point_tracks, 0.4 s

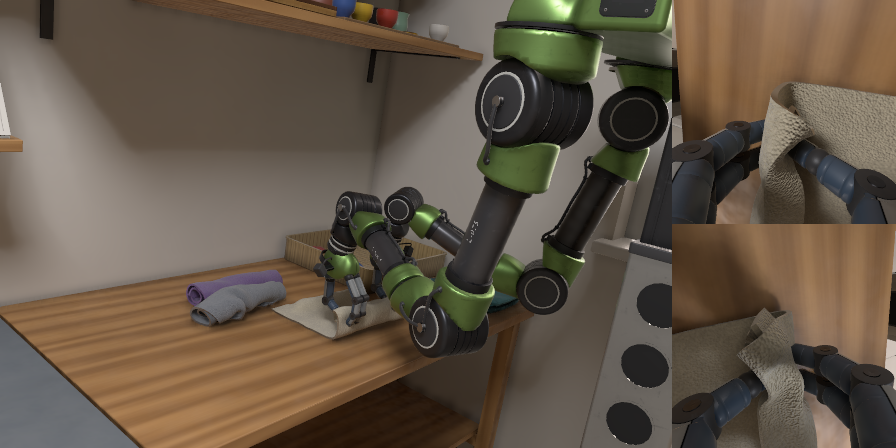R 133 186 1416, 13 99 0, 70 -9 -71, 7, tips 0 -11 143, 12 12 146, -12 14 146. L 23 201 1294, 13 99 0, -77 10 63, 8, tips 0 10 142, 12 -15 146, -12 -15 146. Base. Camera 533, 13 -96 -23
0: (385.3, 251.6, 1.416)
1: (387.4, 302.4, 1.426)
2: (396.3, 302.4, 1.406)
3: (0.000, -0.011, 0.143)
4: (0.012, 0.012, 0.146)
5: (-0.012, 0.014, 0.146)
10: (338.0, 261.3, 1.293)
11: (340.4, 316.9, 1.302)
12: (350.7, 316.9, 1.285)
13: (0.000, 0.010, 0.142)
14: (0.012, -0.015, 0.146)
15: (-0.012, -0.015, 0.146)
base: (0.000, 0.000, 0.000)

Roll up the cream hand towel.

0: (377.9, 254.9, 1.432)
1: (387.4, 305.1, 1.427)
2: (393.6, 303.9, 1.413)
3: (0.000, 0.006, 0.135)
4: (0.012, -0.002, 0.140)
5: (-0.012, -0.001, 0.140)
10: (330.7, 264.5, 1.308)
11: (340.5, 319.6, 1.303)
12: (347.7, 318.3, 1.291)
13: (0.000, -0.008, 0.132)
14: (0.012, 0.004, 0.137)
15: (-0.012, 0.004, 0.138)
